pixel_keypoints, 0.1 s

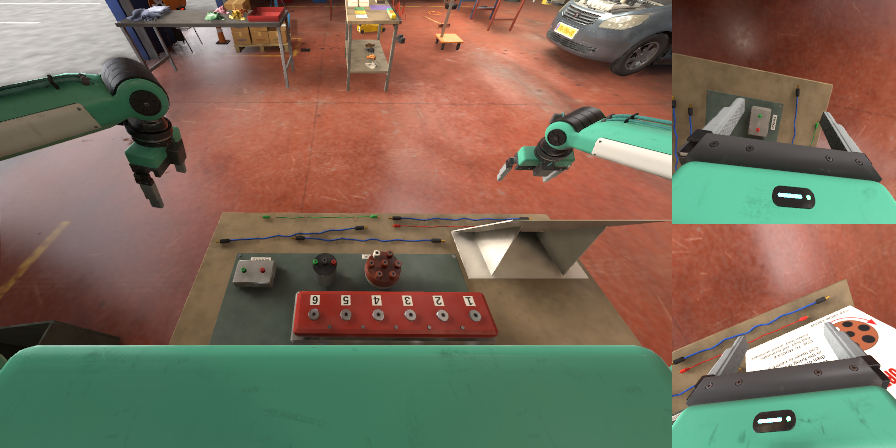R 577 -145 690, 23 32 92, 96 8 -27, 110. L -386 -93 520, -30 60 74, -1 -78 63, 110. Base. Head 0 53. Camera 709, 0 -60 -80

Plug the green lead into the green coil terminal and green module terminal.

R705382488660426486713427465 L318371500 B500500500
